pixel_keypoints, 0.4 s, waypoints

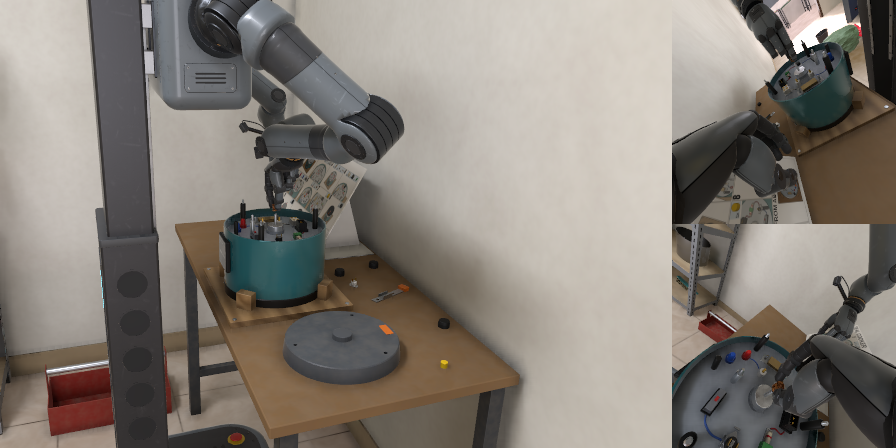R -146 -51 1494, -4 94 34, -37 -33 87, 2, tips 17 33 123, 25 59 125, 6 45 64, -14 43 56. L -158 -112 1763, -5 94 33, -52 -30 80, 22, tips 17 -28 123, 25 -66 124, 6 -66 124, -13 -41 67. Base. Camera 682, 5 -94 -33

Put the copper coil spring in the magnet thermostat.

R442400499441472504439469499t502507498i499492497m500500500r500500500 L445379500440438502449444498t500500500i500500500m500500500r500500500 B500500500
